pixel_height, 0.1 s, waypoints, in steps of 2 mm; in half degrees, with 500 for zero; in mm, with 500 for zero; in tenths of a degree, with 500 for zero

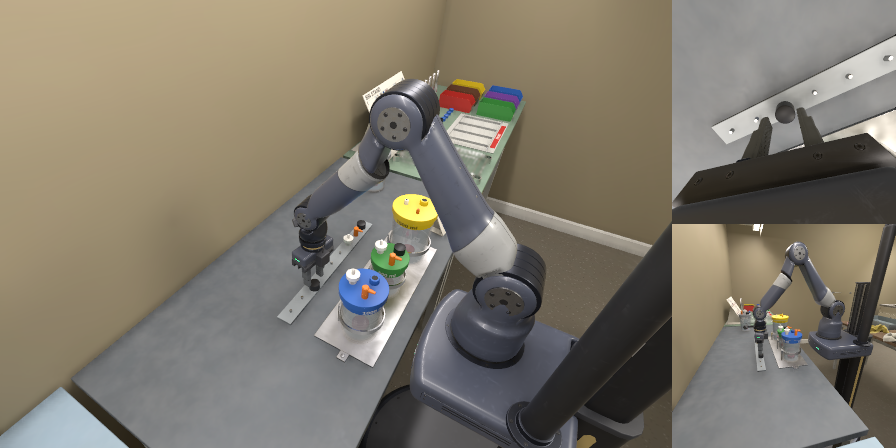R -49 733 671, -1 100 0, 65 0 76, 38. Base. Camera 1636, 1 63 78, 100 -2 0

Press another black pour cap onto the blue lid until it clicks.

R313279445500499500500 B500499500
